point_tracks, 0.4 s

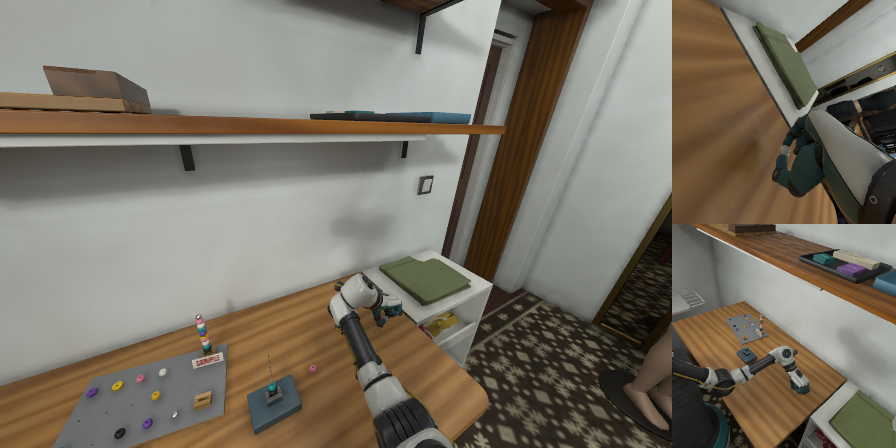R 169 320 769, 25 92 29, 67 -38 64, 5, tips 18 32 107, 18 60 108, 6 44 67, -10 41 60, -21 40 54. Base. Camera 628, 3 -92 -40
0: (379.4, 289.7, 0.734)
1: (384.4, 323.0, 0.761)
2: (388.5, 318.1, 0.777)
3: (0.018, 0.032, 0.107)
4: (0.018, 0.060, 0.108)
5: (0.006, 0.044, 0.067)
6: (-0.010, 0.041, 0.060)
7: (-0.021, 0.040, 0.054)
base: (0.000, 0.000, 0.000)

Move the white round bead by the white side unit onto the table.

0: (362.6, 295.4, 0.730)
1: (377.1, 329.6, 0.739)
2: (379.7, 324.6, 0.756)
3: (0.018, 0.033, 0.106)
4: (0.018, 0.057, 0.106)
